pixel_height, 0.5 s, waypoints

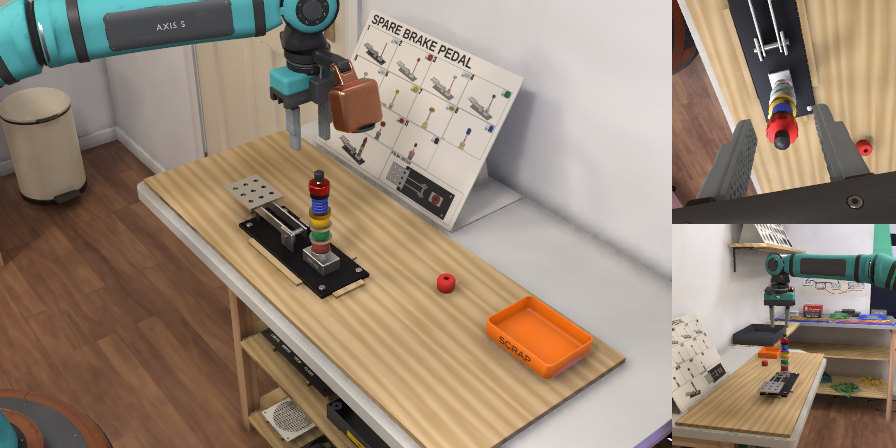R -47 642 1166, 0 100 0, 81 0 59, 45. Camera 887, -1 57 82, 100 1 0

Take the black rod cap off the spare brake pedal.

R317162219501500500491
